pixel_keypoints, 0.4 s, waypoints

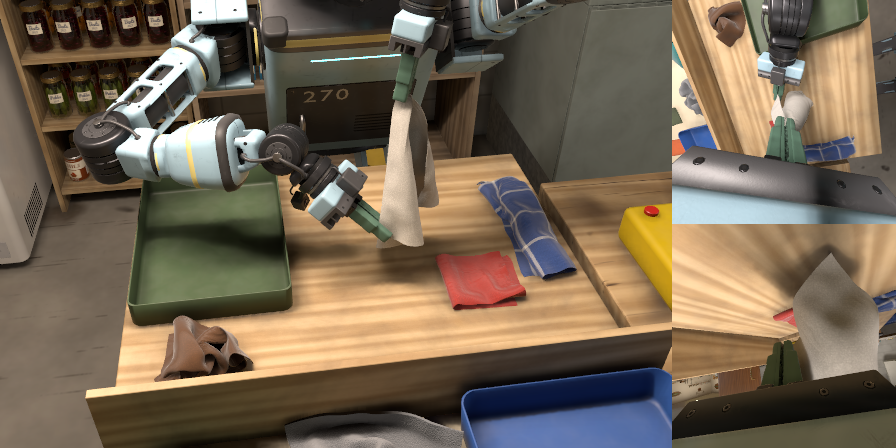R 78 12 1145, 77 63 13, 35 -58 74, 2. L 97 -194 1036, -17 82 54, 34 -47 82, 2. Base. Camera 832, -1 -78 -62

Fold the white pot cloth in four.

R490439500544517499549503502 L584181500567299498563304502 B500500500
